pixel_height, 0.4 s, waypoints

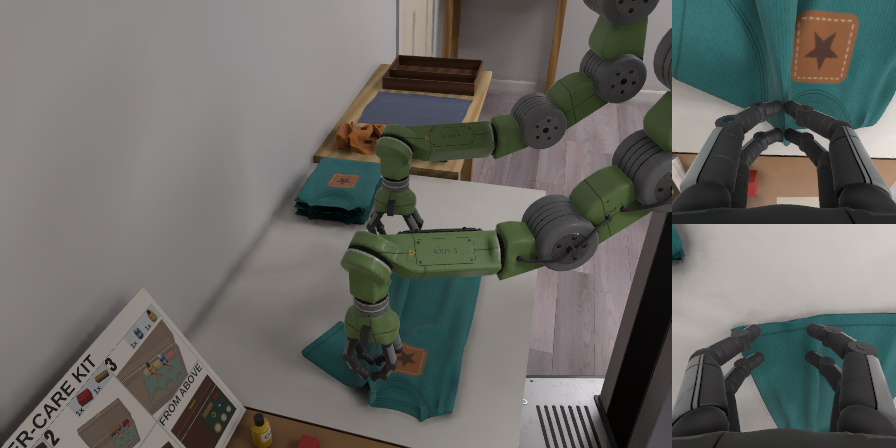R 95 876 1184, -1 100 0, 95 1 -31, 50, tips 19 -33 147, 18 33 147, -18 33 147, -18 -33 146. L 23 861 778, 0 100 0, 95 0 -30, 0, tips 19 7 145, 18 -8 145, -18 -8 145, -18 8 145. Base. Camera 916, -3 57 82, 100 5 0

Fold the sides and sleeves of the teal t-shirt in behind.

R400244029500500499501t500500500i500500500m500500500r500500500 L372366054t500471480i500542467m500542467r500459468
